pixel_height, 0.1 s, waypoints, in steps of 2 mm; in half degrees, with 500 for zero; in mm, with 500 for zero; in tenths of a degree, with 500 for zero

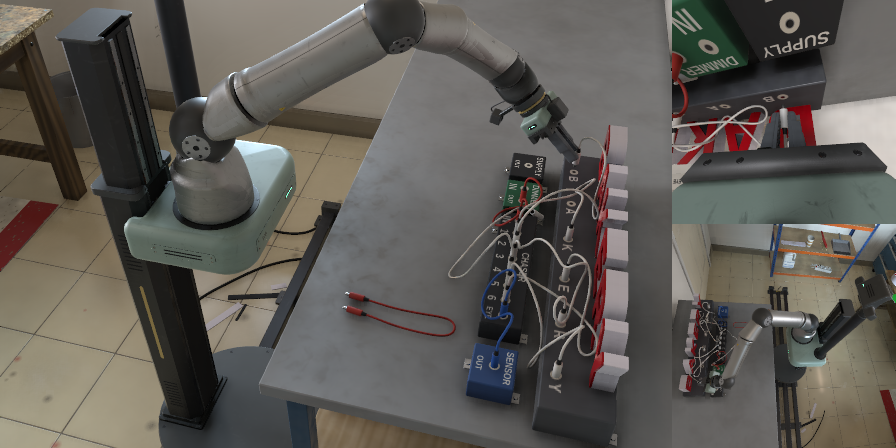R 443 840 1185, 63 70 -33, 45 0 89, 10. Base. Camera 1764, -2 65 76, 100 4 0

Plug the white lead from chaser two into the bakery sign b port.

R571154460500500500490 B500501500
